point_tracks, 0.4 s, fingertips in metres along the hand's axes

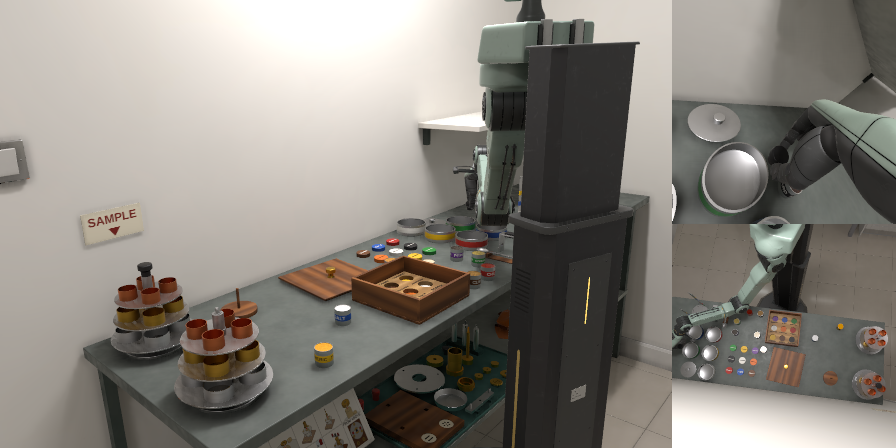R 517 -84 2147, 5 90 43, 8 -43 90, 15, tips 20 32 148, 20 78 150, 8 54 76, -13 52 67. Camera 657, -4 -96 -28
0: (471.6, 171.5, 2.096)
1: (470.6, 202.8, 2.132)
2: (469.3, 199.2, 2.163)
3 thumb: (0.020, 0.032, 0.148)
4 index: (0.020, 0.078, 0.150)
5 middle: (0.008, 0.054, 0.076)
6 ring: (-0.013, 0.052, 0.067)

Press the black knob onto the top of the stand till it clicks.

0: (455.9, 171.2, 2.021)
1: (454.8, 202.6, 2.066)
2: (453.9, 200.3, 2.084)
3 thumb: (0.021, 0.047, 0.145)
4 index: (0.023, 0.063, 0.146)
5 middle: (0.008, 0.054, 0.077)
